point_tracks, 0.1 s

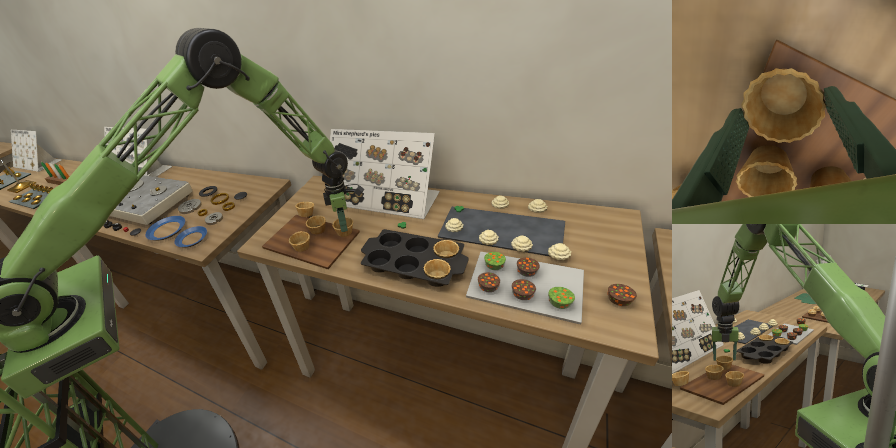R 24 -5 1326, 18 80 58, 11 57 -82, 74. Base. Camera 822, -18 -79 -58
0: (335.7, 193.2, 1.257)
1: (340.2, 214.4, 1.364)
2: (343.5, 229.3, 1.288)
base: (0.000, 0.000, 0.000)

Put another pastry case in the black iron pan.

0: (335.4, 192.9, 1.255)
1: (340.0, 214.8, 1.359)
2: (343.0, 228.2, 1.290)
